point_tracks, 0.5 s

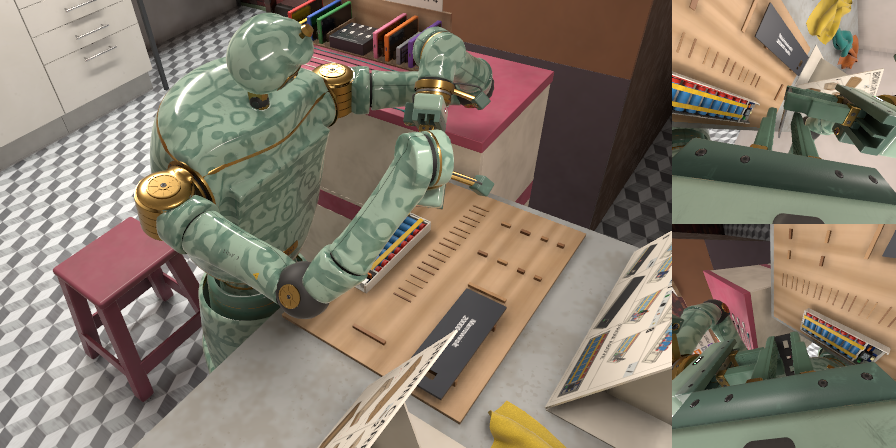R 175 -75 1007, 26 7 96, -13 99 -4, 20. L 155 -97 1021, -13 99 -2, -27 -5 -96, 22. Base. Camera 851, -8 -75 -66
0: (428.7, 168.6, 0.891)
1: (437.1, 168.4, 1.007)
2: (434.3, 191.0, 1.006)
10: (431.5, 101.0, 1.023)
11: (421.2, 166.5, 1.001)
12: (424.1, 169.9, 1.041)
base: (0.000, 0.000, 0.000)

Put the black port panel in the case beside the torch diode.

0: (428.6, 168.4, 0.891)
1: (436.7, 171.0, 1.007)
2: (434.6, 188.0, 1.006)
10: (430.3, 101.9, 1.022)
11: (420.4, 167.7, 1.001)
12: (423.4, 170.8, 1.041)
